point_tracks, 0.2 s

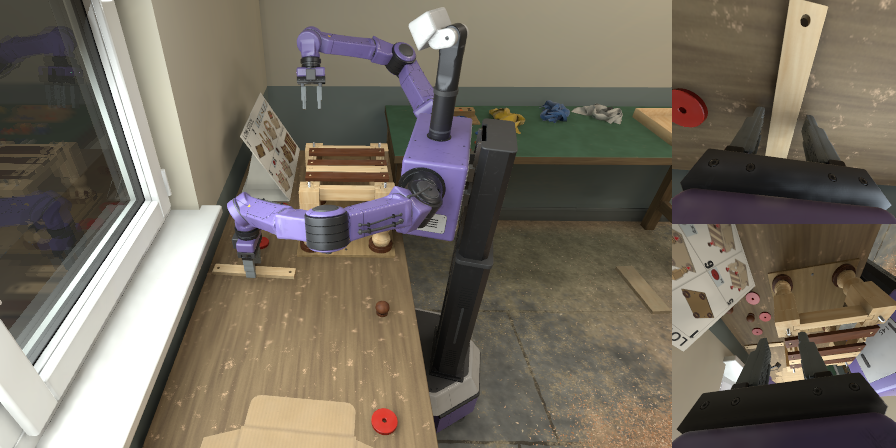R -82 -403 1478, 2 98 19, 100 -2 2, 40. L -246 127 1294, 1 80 60, -9 59 -80, 54. Base. Camera 897, 0 -80 -60
0: (310.0, 67.9, 1.455)
1: (302.2, 104.9, 1.477)
2: (319.8, 104.7, 1.479)
10: (247.5, 233.9, 1.223)
11: (249.6, 274.1, 1.265)
12: (255.5, 257.4, 1.324)
base: (0.000, 0.000, 0.000)

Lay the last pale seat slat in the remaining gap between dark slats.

0: (310.2, 67.9, 1.455)
1: (302.3, 104.9, 1.477)
2: (319.9, 104.7, 1.479)
10: (247.8, 235.7, 1.226)
11: (249.8, 275.6, 1.268)
12: (255.7, 258.9, 1.328)
base: (0.000, 0.000, 0.001)
